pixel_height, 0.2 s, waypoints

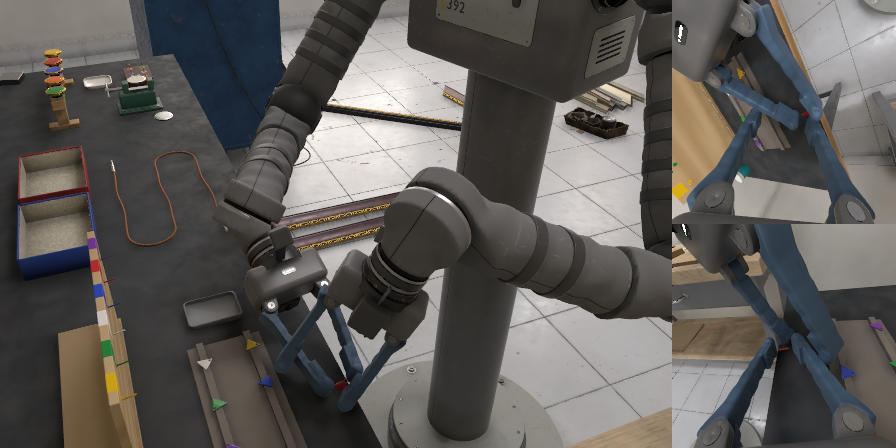R 1 588 528, 48 43 -77, -85 0 -53, 25. L -21 572 513, -47 88 -2, 85 45 -28, 70. Camera 607, 0 57 82, 100 0 0

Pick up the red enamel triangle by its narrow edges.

R337373021501499500501 L317375035501500500501
